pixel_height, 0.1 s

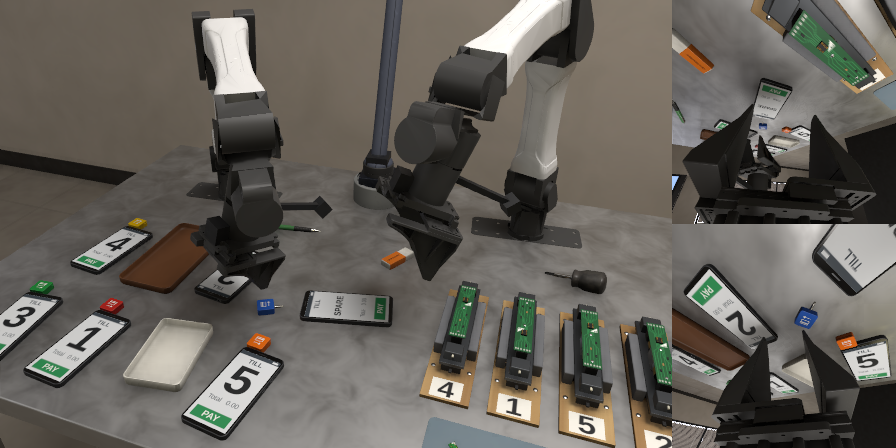R -123 495 687, -24 97 0, 64 16 -75, 46. L 126 444 653, -38 92 -7, 7 -5 -100, 75. Camera 549, 0 51 86, 100 0 0

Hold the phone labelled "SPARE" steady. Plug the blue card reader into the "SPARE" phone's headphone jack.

R251269057508476491500 L399267089504515494500
